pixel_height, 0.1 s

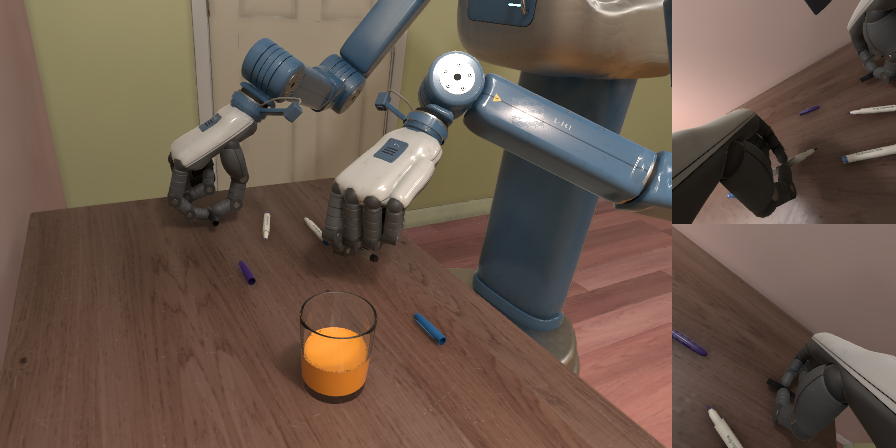R -199 380 762, 1 100 0, -91 1 -42, 0, tips 25 53 154, 26 79 157, 9 63 91, -14 58 82, -31 58 74. L 54 359 623, -5 100 -3, 71 6 71, 0, tips 24 -52 154, 27 -78 157, 9 -62 92, -14 -58 82, -30 -58 75. Camera 394, 3 44 90, 100 -6 0

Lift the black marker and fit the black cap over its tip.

R209202041500497498501t500504499i501495497m500500498r500501499l500500499 L343227073489502513500t501494498i500504497m500498498r500499498l500499498
